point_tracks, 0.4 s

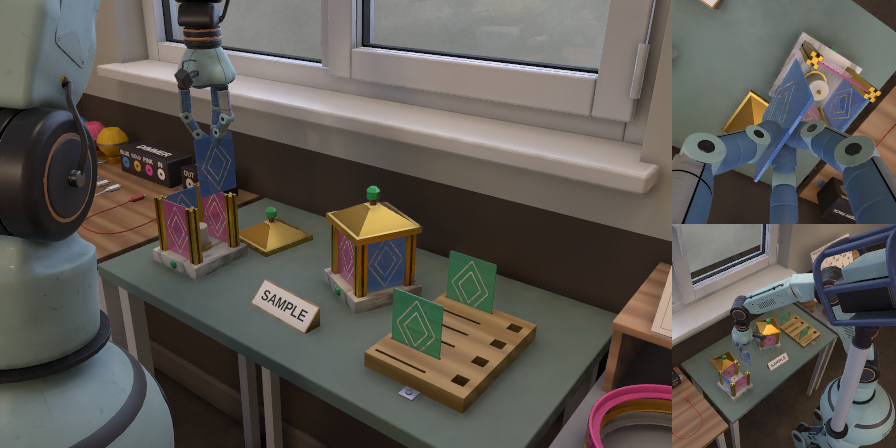R -210 -148 1075, 1 92 40, -76 -25 60, 1, tips 0 -10 147, 7 4 147, -7 4 148. Base. Camera 547, -1 -91 -41
0: (204.4, 63.8, 1.027)
1: (215.0, 136.9, 1.069)
2: (207.0, 134.8, 1.081)
3: (0.000, -0.010, 0.147)
4: (0.007, 0.004, 0.147)
5: (-0.007, 0.004, 0.148)
base: (0.000, 0.000, 0.000)

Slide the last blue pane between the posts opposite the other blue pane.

0: (197.4, 71.6, 1.042)
1: (207.6, 143.3, 1.084)
2: (200.2, 141.2, 1.096)
3: (0.000, 0.002, 0.140)
4: (0.002, -0.004, 0.143)
5: (-0.001, -0.004, 0.143)
